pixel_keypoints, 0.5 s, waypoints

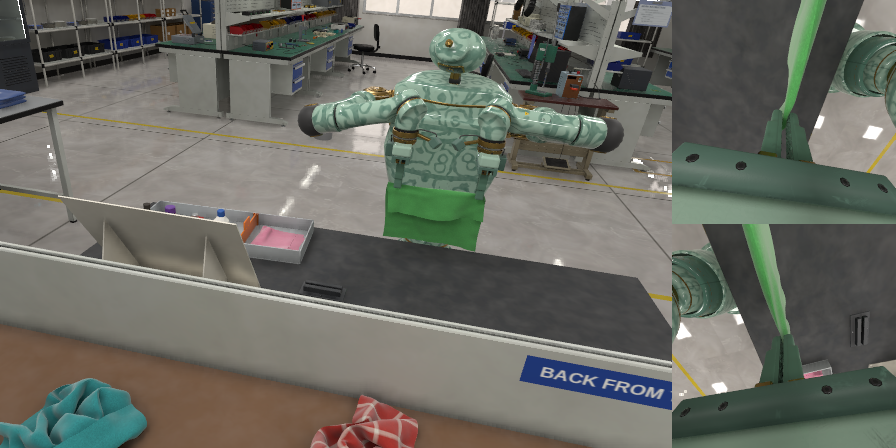R 172 -114 1319, -8 89 45, -22 43 -88, 2. L 385 -80 1282, -8 89 45, 21 -43 88, 7. Base. Camera 1531, 7 -89 -45

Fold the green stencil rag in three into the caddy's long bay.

R567375500561436498560438503 L651390500641452498642456503 B496442503
